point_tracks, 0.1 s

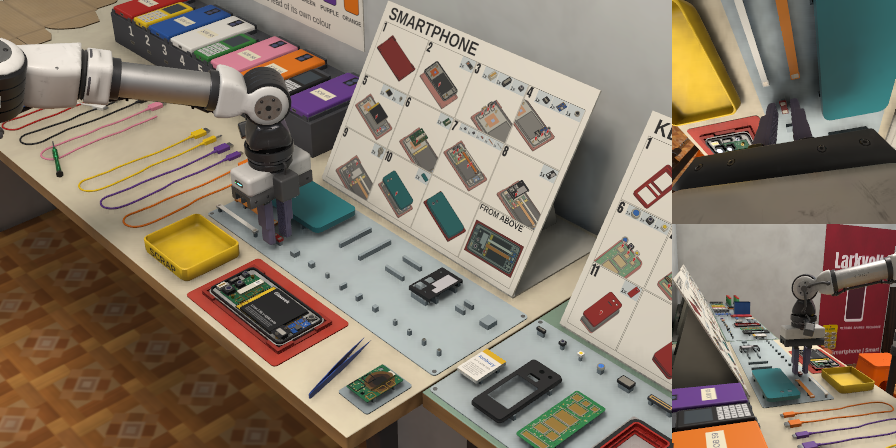R -87 11 1653, 5 83 56, 77 -38 51, 19. Camera 949, -5 -83 -56
0: (269.4, 160.4, 1.585)
1: (265.3, 235.3, 1.643)
2: (286.3, 225.2, 1.662)

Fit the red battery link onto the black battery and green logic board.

0: (269.6, 160.2, 1.586)
1: (270.5, 232.7, 1.648)
2: (281.3, 227.5, 1.658)
